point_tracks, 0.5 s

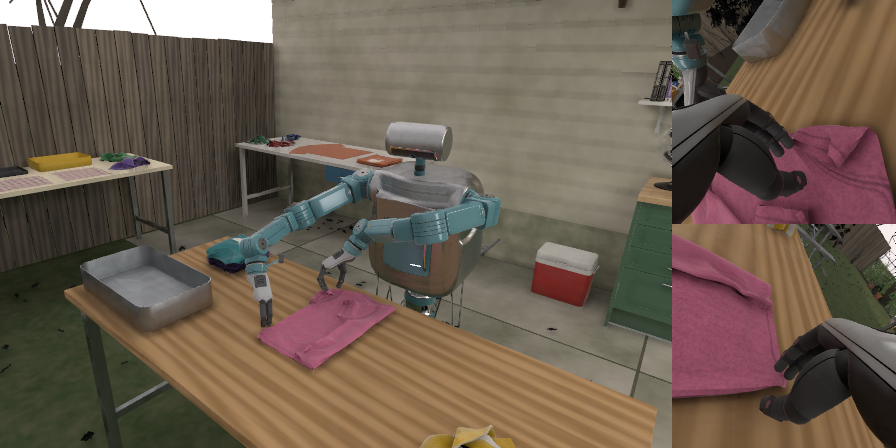R -214 286 1320, -1 94 34, 27 33 -90, 33, tips 15 23 124, 21 71 126, 4 71 126. L -13 210 1488, -5 94 34, 96 -5 28, 30, tips 15 -25 124, 21 -69 125, 4 -70 125. Base. Camera 1576, 2 -94 -34
0: (262.9, 281.9, 1.278)
1: (263.6, 312.6, 1.344)
2: (265.7, 321.9, 1.296)
3: (0.015, 0.023, 0.124)
4: (0.021, 0.071, 0.126)
5: (0.004, 0.071, 0.126)
10: (332.7, 252.1, 1.448)
11: (338.1, 283.5, 1.496)
12: (324.1, 284.9, 1.481)
13: (0.015, -0.025, 0.124)
14: (0.021, -0.069, 0.125)
15: (0.004, -0.070, 0.125)
base: (0.000, 0.000, 0.000)

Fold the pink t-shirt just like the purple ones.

0: (262.6, 288.6, 1.270)
1: (263.2, 319.2, 1.335)
2: (265.2, 328.7, 1.287)
3: (0.016, 0.023, 0.124)
10: (332.3, 252.2, 1.478)
11: (338.3, 282.8, 1.526)
12: (324.7, 284.6, 1.511)
13: (0.015, -0.024, 0.124)
15: (0.004, -0.069, 0.125)
